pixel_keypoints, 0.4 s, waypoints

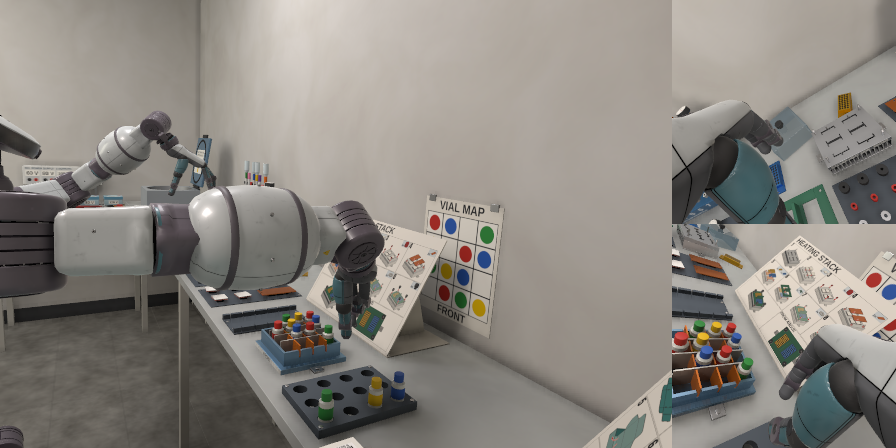R 28 196 879, -6 96 29, 30 -26 92, 12, tips 21 35 153, 23 81 155, 9 54 93. L -513 -118 1593, -5 99 16, -84 4 -55, 119, tips 22 14 152, 30 -130 154, 6 -130 154. Base. Camera 458, 5 -99 -16

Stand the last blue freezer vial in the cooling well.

R571610408563706412566692415t500500500i500500500m500500500 L357399500337450500376449500 B500500500
